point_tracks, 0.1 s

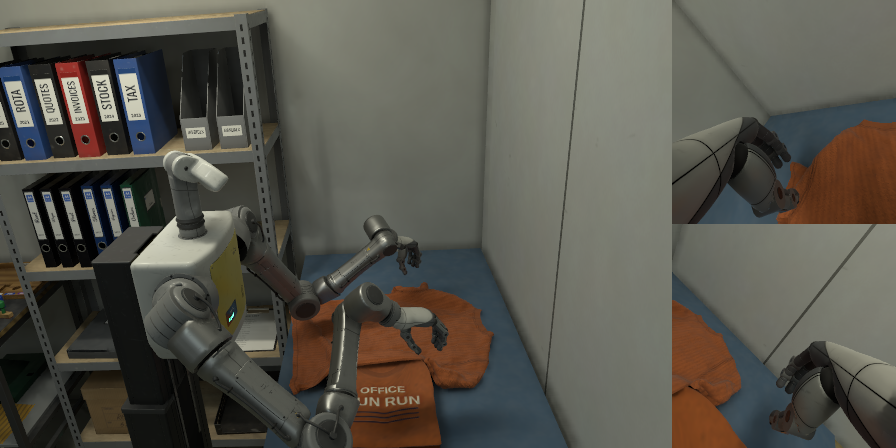R 230 308 1405, 32 85 43, 92 -38 7, 32, tips 15 27 134, 25 75 135, 6 75 135, -11 75 131. L 261 152 1940, 19 88 44, -71 44 -56, 38, tips 14 -24 134, 25 -78 135, 6 -78 135, -11 -78 131. Base. Camera 1077, -7 -92 -40
0: (413.1, 307.2, 1.354)
1: (416.0, 348.0, 1.403)
2: (434.5, 339.9, 1.407)
3: (0.015, 0.027, 0.134)
4: (0.025, 0.075, 0.135)
5: (0.006, 0.075, 0.135)
6: (-0.011, 0.075, 0.131)
10: (404.6, 236.9, 1.886)
11: (403.9, 270.3, 1.924)
12: (414.4, 262.4, 1.956)
13: (0.014, -0.024, 0.134)
14: (0.025, -0.078, 0.135)
15: (0.006, -0.078, 0.135)
16: (-0.011, -0.078, 0.131)
base: (0.000, 0.000, 0.000)

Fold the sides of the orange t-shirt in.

0: (413.1, 307.3, 1.354)
1: (416.0, 348.0, 1.403)
2: (434.5, 339.9, 1.407)
3: (0.014, 0.026, 0.134)
10: (409.7, 238.4, 1.924)
11: (408.8, 271.6, 1.957)
12: (416.9, 263.7, 1.995)
16: (-0.011, -0.078, 0.132)
